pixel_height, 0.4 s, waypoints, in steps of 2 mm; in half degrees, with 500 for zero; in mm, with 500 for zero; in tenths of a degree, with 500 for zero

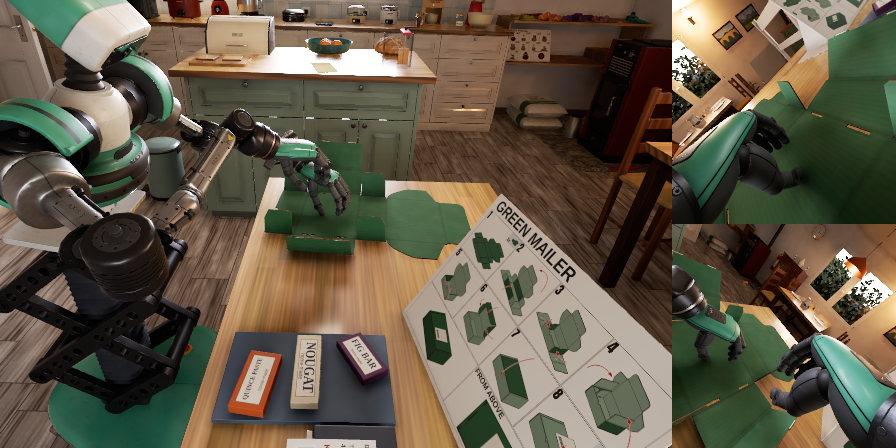R -48 422 867, 31 94 13, 82 -33 47, 25, tips 15 28 124, 21 67 125, 4 69 125, -12 68 122, -28 70 109. L -1 574 1003, 26 95 -17, -82 31 48, 38, tips 19 -21 125, 21 -74 125, 4 -74 125, -12 -75 122, -27 -77 109. Base. Camera 1400, 1 52 85, 100 -3 0

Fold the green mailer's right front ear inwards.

R291186482484470498501t500498500i500501500m500498500l500500500 L330212408500500500511t494511500i500500500m500500500r500500500l500500500 B500500500
